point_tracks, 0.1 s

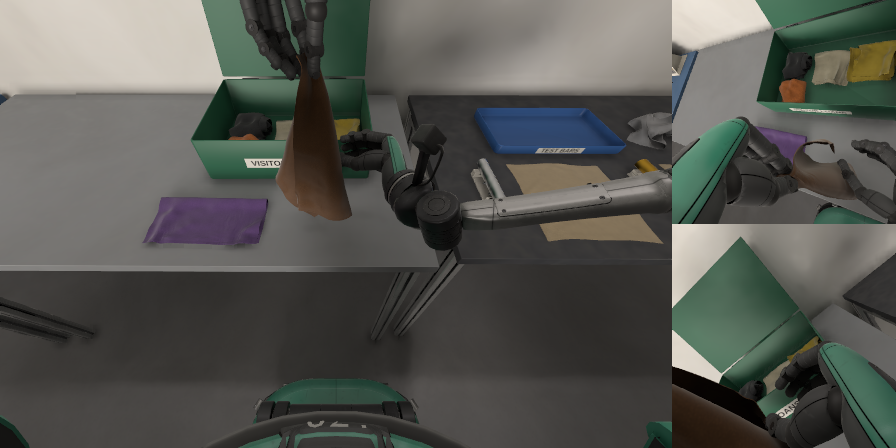R 11 -134 453, -86 -25 45, 48 -70 53, 27, tips 15 26 124, 21 68 125, 4 67 125, -13 68 121, -27 70 109. L -32 -191 305, 13 74 66, 68 42 -61, 0, tips 15 -40 126, 20 -51 126, 5 -48 125, -13 -47 122, -27 -48 109. Base. Head 0 46. Camera 475, 0 -59 -81
0: (407.6, 156.3, 0.399)
1: (334.6, 155.0, 0.441)
2: (347.0, 140.7, 0.466)
3: (0.015, 0.026, 0.124)
4: (0.021, 0.068, 0.125)
5: (0.004, 0.067, 0.125)
6: (-0.013, 0.068, 0.121)
7: (-0.027, 0.070, 0.109)
10: (280.9, -94.2, 0.226)
11: (313.1, 62.9, 0.299)
12: (302.8, 62.3, 0.311)
13: (0.015, -0.040, 0.126)
14: (0.020, -0.051, 0.126)
15: (0.005, -0.048, 0.125)
16: (-0.013, -0.047, 0.122)
17: (-0.027, -0.048, 0.109)
base: (0.000, 0.000, 0.000)
head: (0.001, 0.798)

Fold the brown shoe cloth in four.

0: (396.2, 154.5, 0.407)
1: (325.6, 153.5, 0.449)
2: (338.1, 139.6, 0.473)
10: (280.6, -94.3, 0.226)
11: (312.9, 62.8, 0.299)
12: (302.6, 62.2, 0.311)
13: (0.017, -0.059, 0.118)
14: (0.020, -0.040, 0.122)
15: (0.005, -0.044, 0.123)
head: (0.001, 0.796)
